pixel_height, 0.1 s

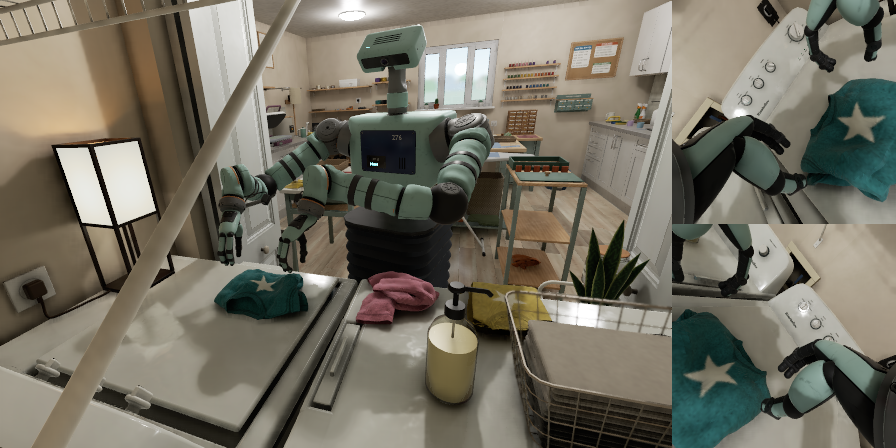R -272 347 730, -2 100 -8, -10 -8 -99, 40, tips 12 13 105, 17 65 105, 3 66 105. L -116 346 682, -2 100 -3, 59 4 81, 40, tips 13 -13 104, 18 -66 106, 3 -65 105. Base. Camera 470, -2 35 94, 100 6 0

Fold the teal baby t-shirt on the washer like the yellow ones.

R228258126502501500499t500500500i500501500m500500500 L293266125503498499501t500500500i500500500m500499500 B500500500
